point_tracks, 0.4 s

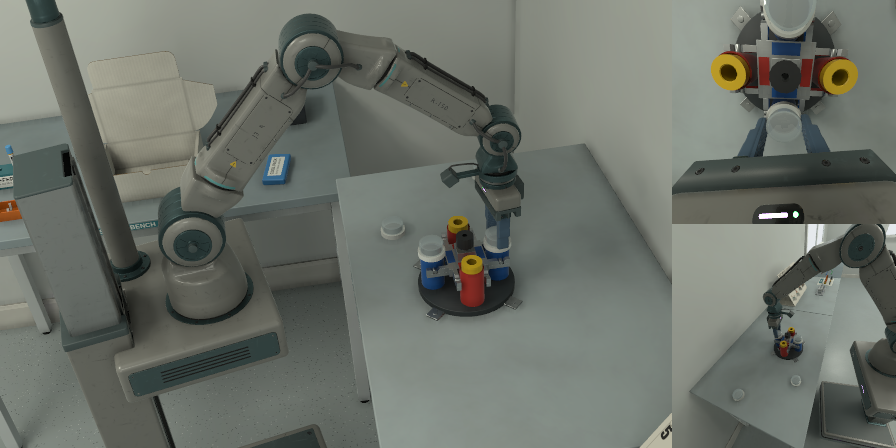R 299 18 1627, 11 79 60, -22 -57 80, 44. Base. Camera 1976, -11 -80 -60
0: (496.2, 179.4, 1.556)
1: (502.6, 242.8, 1.602)
2: (490.2, 223.1, 1.653)
base: (0.000, 0.000, 0.000)

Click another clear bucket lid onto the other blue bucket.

0: (496.6, 184.3, 1.563)
1: (501.6, 245.8, 1.612)
2: (491.2, 229.1, 1.655)
